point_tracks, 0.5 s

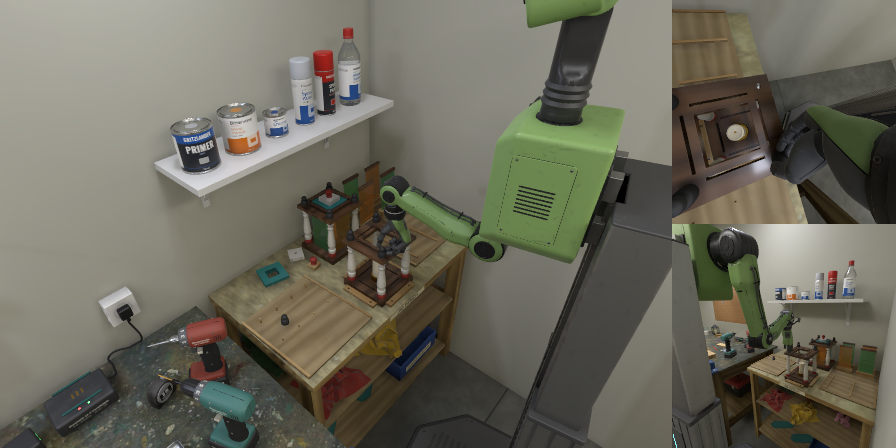R 153 74 1303, -53 67 53, 85 46 26, 19, tips 19 31 124, 23 63 125, 7 66 125, -10 42 58. Base. Camera 1067, -5 -81 -58
0: (406.8, 221.2, 1.240)
1: (378.3, 243.8, 1.298)
2: (388.3, 249.3, 1.309)
3: (0.019, 0.031, 0.124)
4: (0.023, 0.063, 0.125)
5: (0.007, 0.066, 0.125)
6: (-0.010, 0.042, 0.058)
base: (0.000, 0.000, 0.000)

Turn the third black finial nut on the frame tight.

0: (406.1, 225.5, 1.227)
1: (379.3, 245.7, 1.300)
2: (386.0, 250.4, 1.303)
3: (0.017, 0.032, 0.124)
4: (0.023, 0.064, 0.125)
5: (0.006, 0.065, 0.125)
6: (-0.010, 0.041, 0.061)
base: (0.000, 0.000, 0.001)
